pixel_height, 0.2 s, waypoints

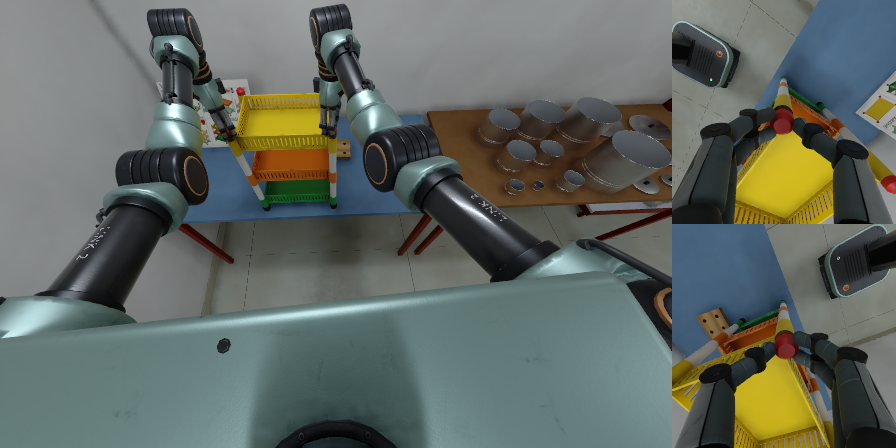R -10 462 548, 1 100 -2, -30 -2 -95, 17, tips 0 -17 144, 12 17 146, -12 17 145. L -318 461 536, -1 100 -1, -55 0 83, 16, tips 0 17 144, 12 -17 146, -12 -16 145. Base. Camera 901, 0 89 45, 100 0 0

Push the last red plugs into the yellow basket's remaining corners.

R331129433500500500485t500527486i500476489m500476490 L227131433500500500486t500473487i500526487m500524488 B500500500
